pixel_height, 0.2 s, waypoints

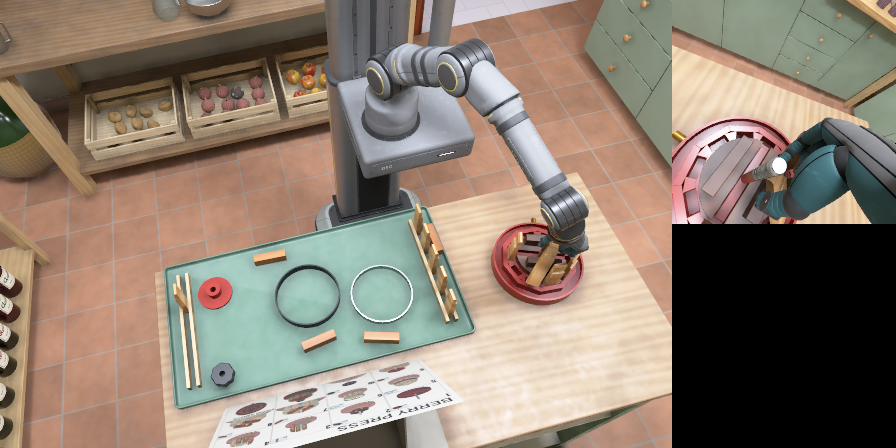R 409 1007 538, -27 94 22, 93 32 -19, 23, tips 13 14 105, 13 64 105, 5 37 63. Base. Camera 1128, -5 85 52, 100 5 0

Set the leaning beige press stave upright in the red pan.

R553247121500500500494t500505500i500496500m500500500 B500500500
